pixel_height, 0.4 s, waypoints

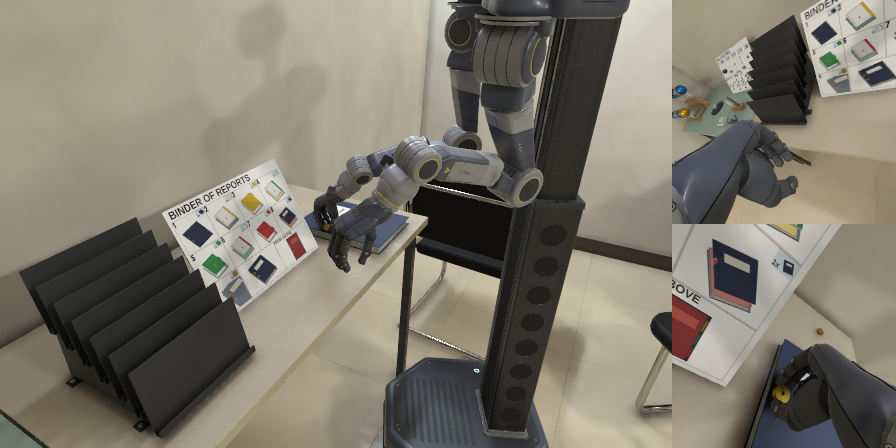R -35 694 1309, 1 100 0, -80 0 60, 17, tips 14 31 124, 21 62 125, 4 62 125, -13 58 122, -28 60 109. L 31 498 794, 0 100 0, 99 0 17, 20, tips 15 -29 124, 21 -64 126, 4 -64 125, -12 -65 122, -28 -67 109. Base. Camera 739, 0 47 88, 100 1 0

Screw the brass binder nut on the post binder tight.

R325225044500580500485t503515496i500493498m500493498r500500500l500500500 L352258241500500500499t500500500i500500500m500500500l500500500 B500500500
